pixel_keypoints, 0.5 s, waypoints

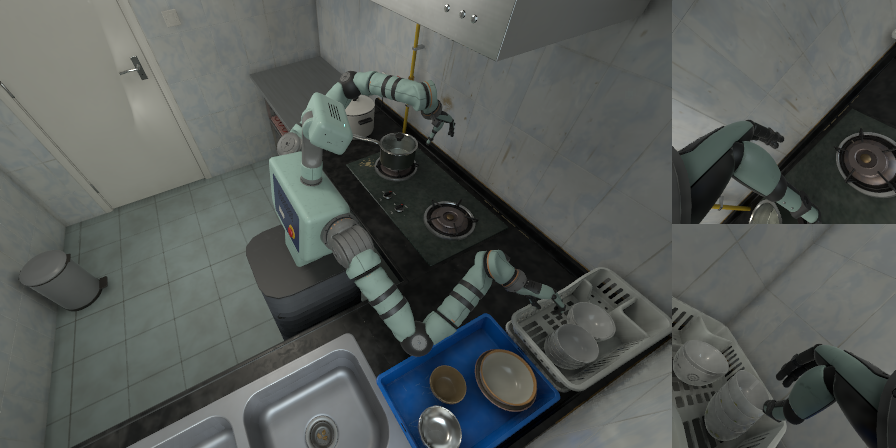R 585 232 863, 51 74 44, 66 -1 -75, 28, tips 13 19 104, 18 60 105, 4 60 105. L 363 -300 1084, 5 64 77, -89 38 -25, 81, tips 13 10 103, 18 -89 104, 3 -90 105. Base. Camera 1061, -5 -64 -77

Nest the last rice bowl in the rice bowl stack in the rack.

R671554528674596522690599531t500500500i500500500m500500500 L610323500591377500614364500 B500500500
